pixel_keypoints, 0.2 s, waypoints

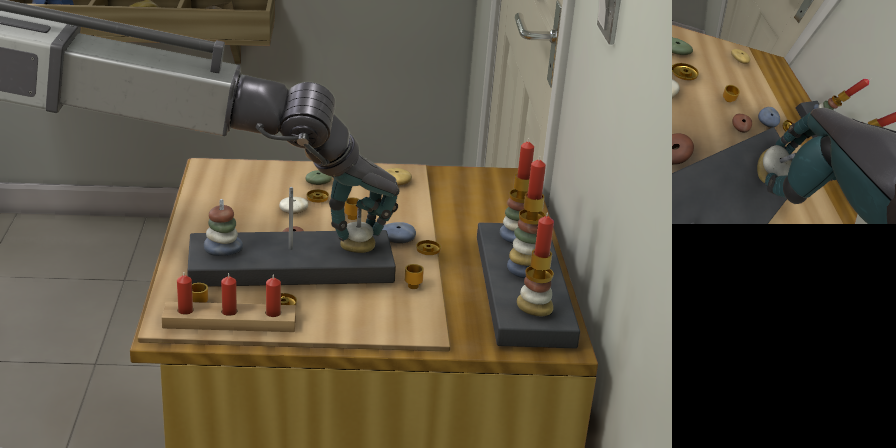R 37 5 1651, -6 89 46, 85 -20 49, 36, tips 16 18 122, 24 69 123, 6 69 123, -8 29 64, -17 31 56. Base. Camera 1667, 3 -88 -48

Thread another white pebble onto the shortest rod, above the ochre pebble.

R530391499512507502537499497t501500500i501500500m500499500r500500498l500500499 B500500500
